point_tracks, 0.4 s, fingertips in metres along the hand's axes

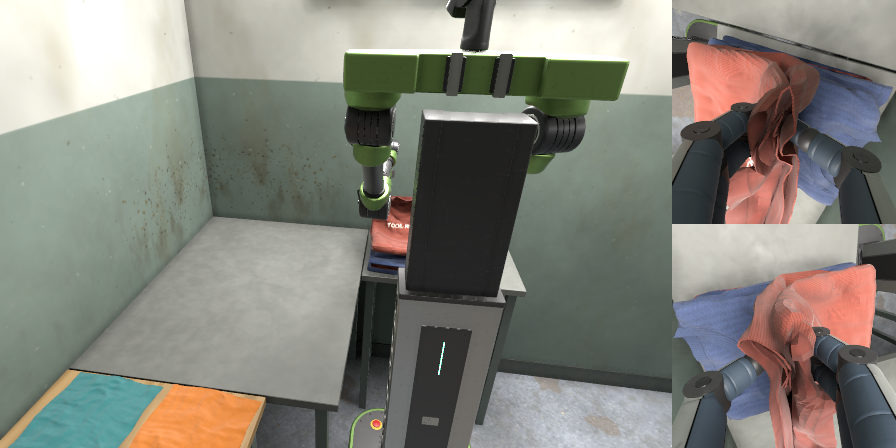R 401 -87 1728, -4 97 23, -17 22 -96, 3, tips 0 -10 144, 12 9 148, -12 11 149. L 198 -98 1748, -5 97 23, -1 -23 97, 2, tips 0 6 143, 12 -14 147, -12 -13 149. Base. Camera 1760, 2 -89 -46
0: (433.4, 173.8, 1.700)
1: (430.4, 201.9, 1.739)
2: (430.7, 202.8, 1.717)
3 thumb: (0.000, -0.010, 0.144)
4 index: (0.012, 0.009, 0.148)
5 middle: (-0.012, 0.011, 0.149)
10: (383.6, 171.6, 1.720)
11: (381.2, 199.4, 1.758)
12: (381.9, 200.3, 1.737)
13 thumb: (0.000, 0.006, 0.143)
14 index: (0.012, -0.014, 0.147)
15 middle: (-0.012, -0.013, 0.149)
base: (0.000, 0.000, 0.000)

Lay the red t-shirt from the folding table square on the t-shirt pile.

0: (432.3, 177.0, 1.732)
1: (429.5, 204.7, 1.766)
2: (429.7, 205.5, 1.747)
3 thumb: (0.000, 0.021, 0.125)
4 index: (0.012, -0.019, 0.132)
5 middle: (-0.012, -0.018, 0.133)
10: (383.4, 174.7, 1.752)
11: (381.1, 202.2, 1.786)
12: (381.6, 202.9, 1.767)
13 thumb: (0.000, -0.021, 0.126)
14 index: (0.012, 0.013, 0.134)
15 middle: (-0.012, 0.016, 0.133)
